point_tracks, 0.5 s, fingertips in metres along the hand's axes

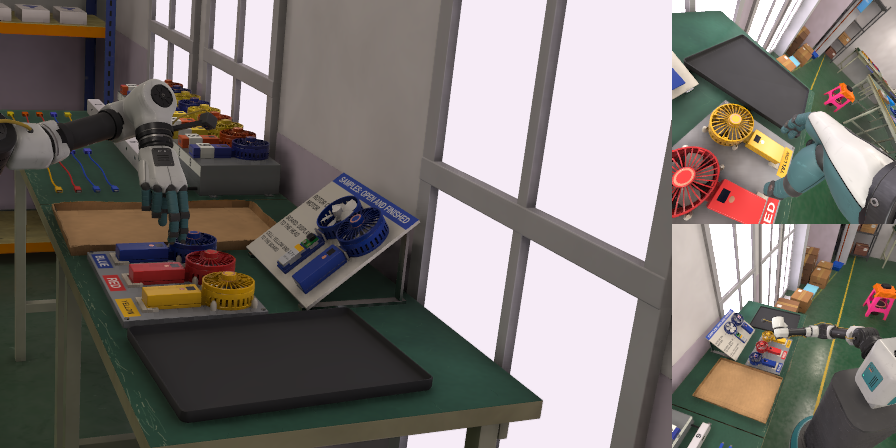R -287 6 1700, -9 95 28, 40 30 -87, 80, tips 15 -1 124, 24 94 125, 6 94 125, -10 40 66, -21 39 60. Base. Camera 645, 9 -96 -28
0: (171.5, 158.5, 1.666)
1: (161.7, 217.8, 1.744)
2: (176.2, 235.1, 1.656)
3 thumb: (0.015, -0.001, 0.124)
4 index: (0.024, 0.094, 0.125)
5 middle: (0.006, 0.094, 0.125)
6 ring: (-0.010, 0.040, 0.066)
7 little: (-0.021, 0.039, 0.060)
base: (0.000, 0.000, 0.000)

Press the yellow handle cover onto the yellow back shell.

done
